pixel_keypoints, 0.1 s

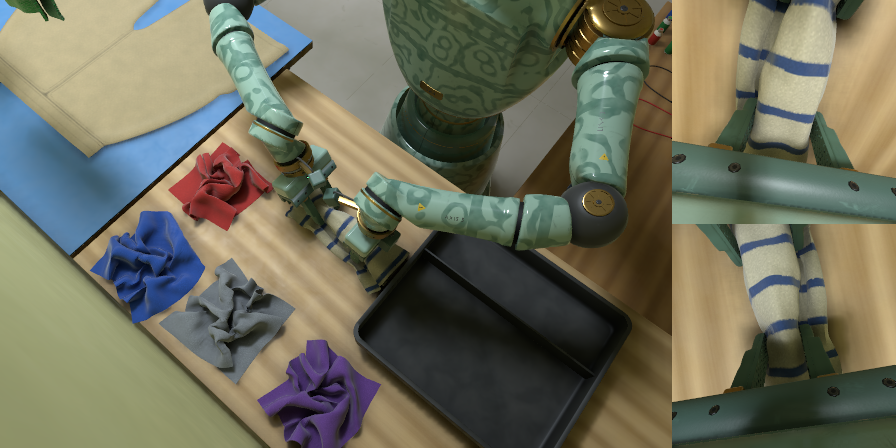R -20 -26 1014, 39 65 65, -65 69 -30, 35. L 59 40 989, -7 36 93, 65 -69 31, 56. Base. Camera 933, 1 -41 -91

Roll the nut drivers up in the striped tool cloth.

R462412499497466499480492500 L539497500542511499518550501 B500500500
